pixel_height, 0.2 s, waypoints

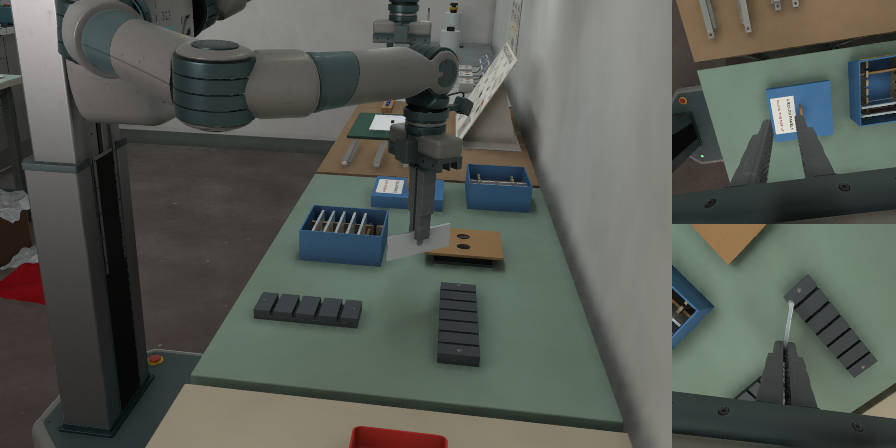R 142 427 1027, 1 100 -1, 51 -1 -86, 4. L 152 319 1596, 0 100 -1, 99 0 -15, 30. Base. Camera 557, 1 38 93, 100 -2 0

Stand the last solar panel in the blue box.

R397211129501457501496 L398093238 B500500500
